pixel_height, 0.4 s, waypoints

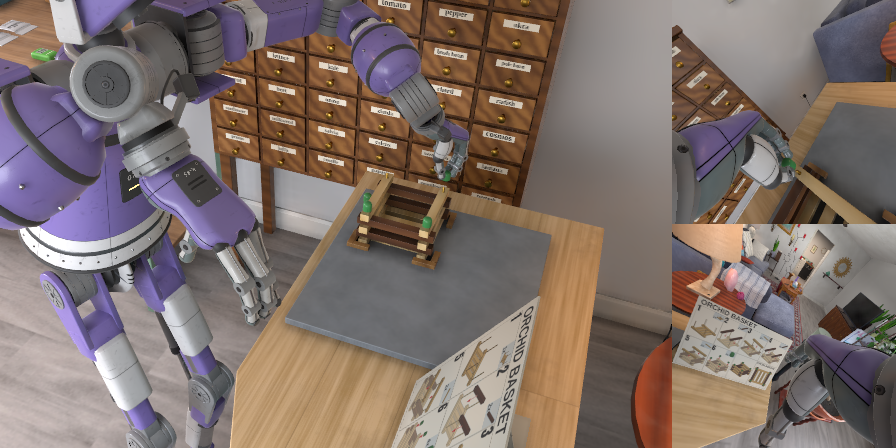R -102 493 523, 0 100 0, 81 0 -59, 96, tips 15 -12 123, 21 106 124, 4 106 125, -13 107 122. L 246 782 1150, 0 100 0, -78 0 -62, 9, tips 15 -34 124, 23 -59 125, 6 -58 125, -10 -42 56. Base. Camera 927, 2 63 78, 100 -3 0

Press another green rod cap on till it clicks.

R226275434 L444176132501500497491t501481493i499508497m500508496r500500500 B500500500
